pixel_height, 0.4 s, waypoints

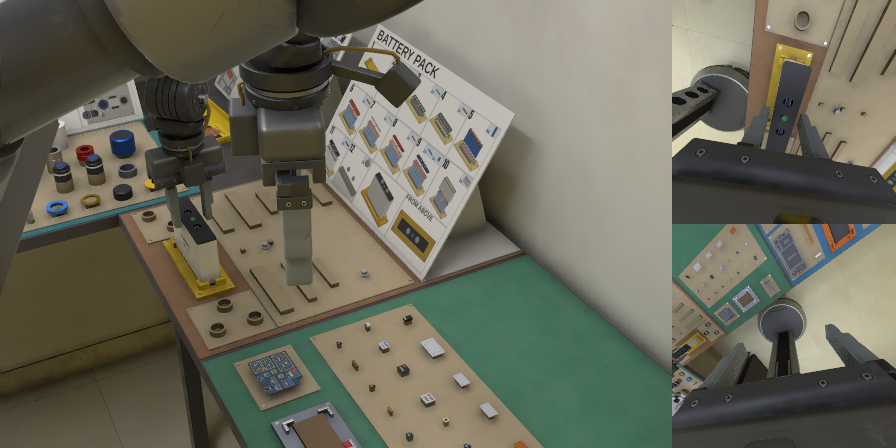R -41 411 616, 0 100 0, 10 0 -99, 110. L -240 769 1191, 0 100 0, 89 0 45, 40. Base. Camera 868, -1 55 83, 100 1 0

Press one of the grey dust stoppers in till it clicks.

R293226458 L192208109500502500498 B500500500
